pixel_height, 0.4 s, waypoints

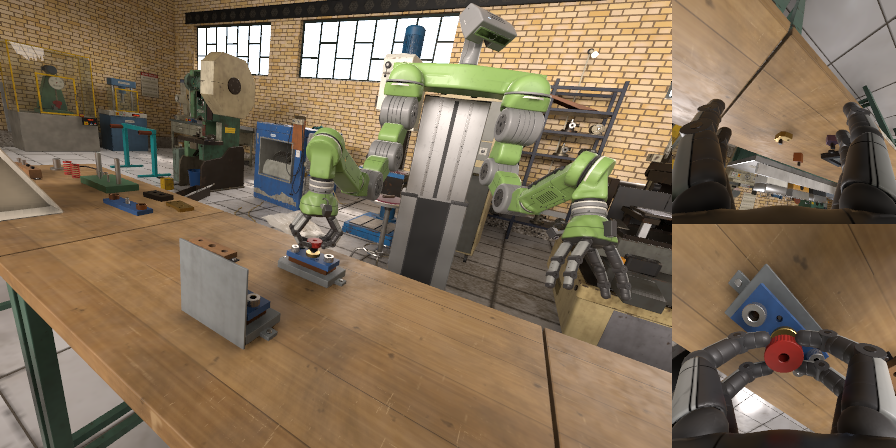R -18 304 731, 0 100 0, -95 0 -30, 23, tips 18 -20 129, 18 19 130, -18 18 130, -18 -19 130. L 552 245 550, -4 88 -47, 98 13 15, 126, tips 18 75 147, 18 -75 147, -18 -74 147, -18 74 146. Base. Camera 375, 4 30 95, 99 -13 0

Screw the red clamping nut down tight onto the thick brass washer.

R314246071500477500519t500491502i500509501m500512500r500489500 L587287130t500500500i500500500m500501500r500500500 B500500500
